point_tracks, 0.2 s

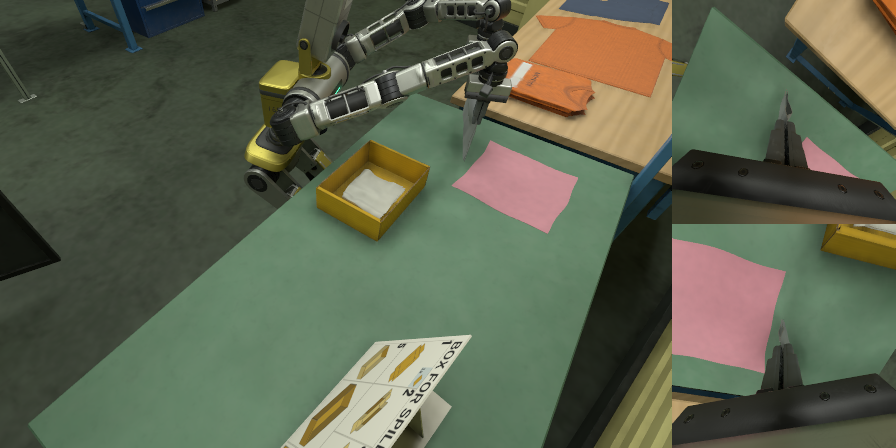R 408 -303 1109, -2 65 76, -98 -17 12, 2. L 463 -489 1269, -2 65 76, 98 17 -12, 2. Base. Camera 1622, 2 -65 -76
0: (489.3, 79.4, 1.019)
1: (479.8, 118.8, 1.108)
2: (472.0, 117.7, 1.111)
10: (486.1, 38.6, 1.179)
11: (478.1, 75.8, 1.268)
12: (471.2, 75.0, 1.271)
base: (0.000, 0.000, 0.000)

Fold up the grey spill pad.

0: (489.3, 79.4, 1.018)
1: (479.6, 118.7, 1.108)
2: (472.3, 117.8, 1.110)
10: (486.1, 38.6, 1.179)
11: (478.0, 75.8, 1.268)
12: (471.3, 75.0, 1.271)
